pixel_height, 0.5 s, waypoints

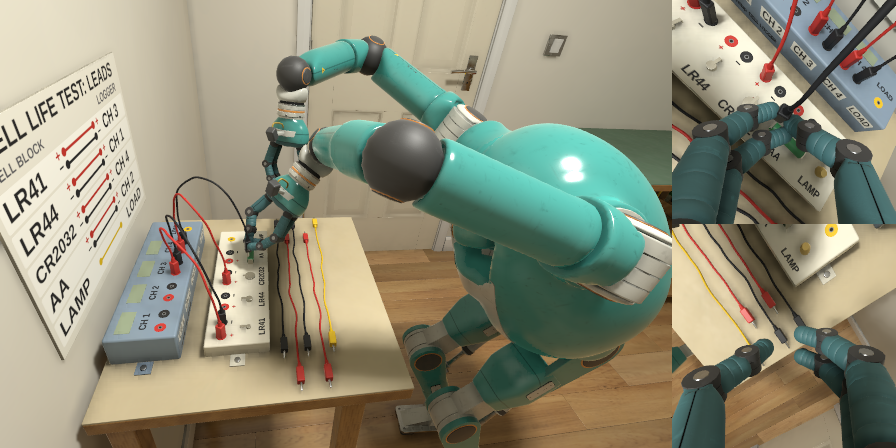R -82 401 767, -4 98 -21, -93 5 37, 18, tips 0 -18 145, 12 17 147, -12 17 147. L -127 442 592, -57 75 -32, -73 -29 62, 0, tips 0 8 145, 12 -12 147, -12 0 143. Base. Camera 526, 5 55 83, 100 -8 0

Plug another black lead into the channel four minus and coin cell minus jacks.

R291182120510487495501t500500500i500500500m500500500 L252239084t500490496i500518492m500503499 B500500500
